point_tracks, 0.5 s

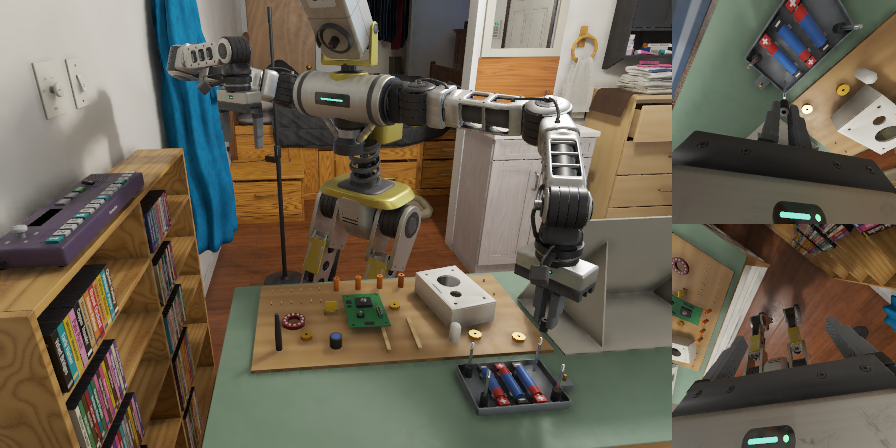R -234 -211 1091, 1 92 40, -78 -25 58, 110. L 360 161 746, 7 89 45, -58 -32 74, 12. Base. Camera 569, 0 -92 -40
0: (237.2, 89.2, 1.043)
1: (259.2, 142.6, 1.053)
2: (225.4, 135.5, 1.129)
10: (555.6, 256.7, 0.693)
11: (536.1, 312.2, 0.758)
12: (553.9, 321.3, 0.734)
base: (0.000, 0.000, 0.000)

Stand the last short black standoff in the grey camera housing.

10: (552.3, 268.5, 0.702)
11: (534.8, 323.1, 0.766)
12: (550.5, 331.4, 0.744)
